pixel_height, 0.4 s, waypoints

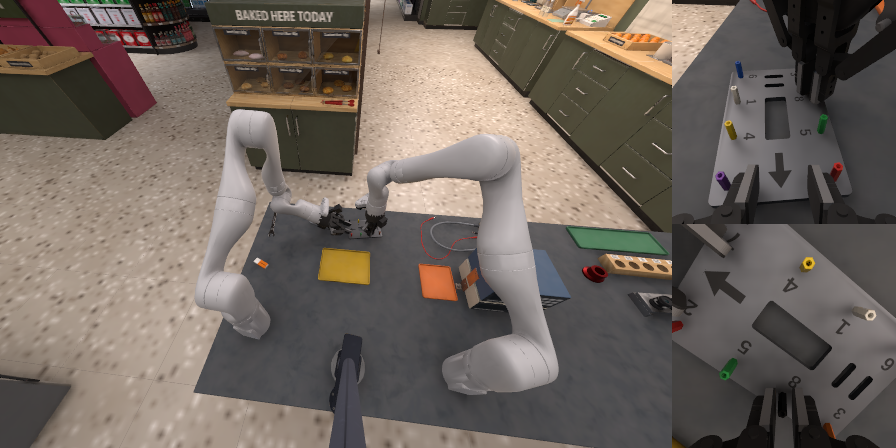R 153 785 583, 0 100 0, 74 0 67, 11. L 46 792 611, 83 55 1, 0 1 -100, 34. Camera 820, 0 78 62, 100 0 0

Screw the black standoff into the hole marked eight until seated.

R370230035500500500489 L344228016499500503499
